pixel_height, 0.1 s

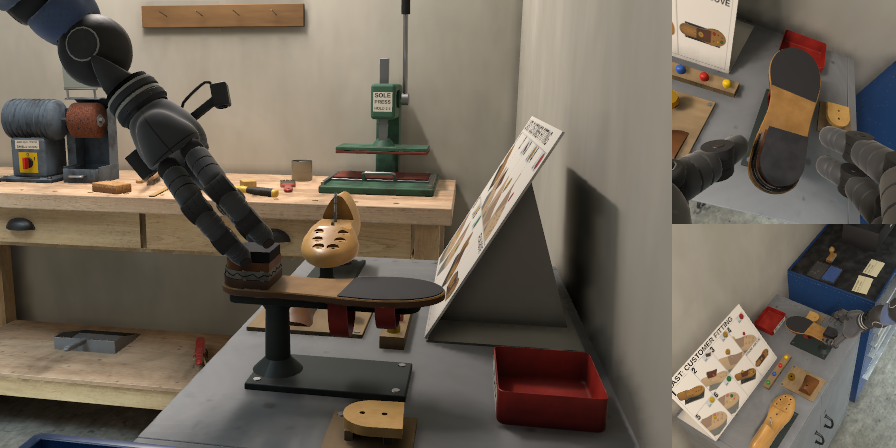R -90 163 746, 65 75 -16, -2 -19 -98, 66, tips 0 -45 176, 15 43 178, -15 43 178. Base. Camera 316, 0 19 98, 100 -1 0

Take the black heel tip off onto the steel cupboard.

R252239151500500500501t500500500i500500500m500500500 B500500500
